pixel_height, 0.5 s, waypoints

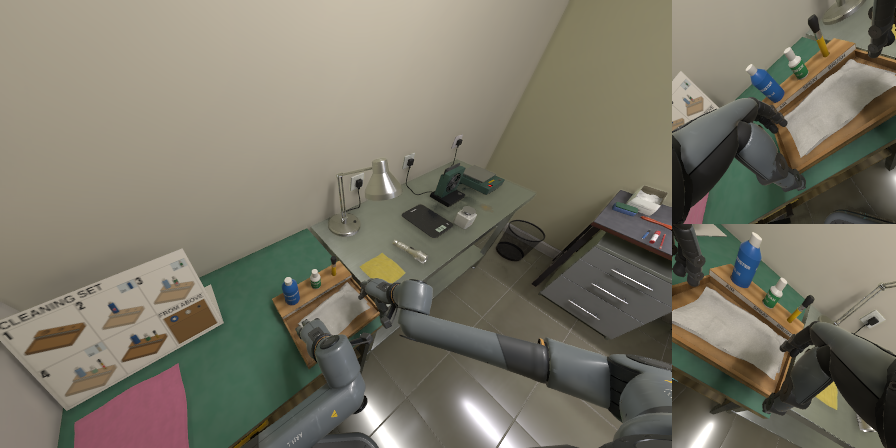R 119 694 358, -1 100 1, -58 -1 82, 78, tips 17 -1 124, 28 93 127, 6 95 125, -17 95 121. L -47 697 241, -1 100 -1, 57 0 -82, 80, tips 17 2 124, 28 -95 125, 6 -95 125, -17 -95 121. Camera 803, 0 68 73, 100 0 0

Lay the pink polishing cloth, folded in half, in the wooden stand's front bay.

R364277255499543500500t500500500i500504498m500500500r500500500 L319342106500500500501t500500500i500500500m500500500r500500500
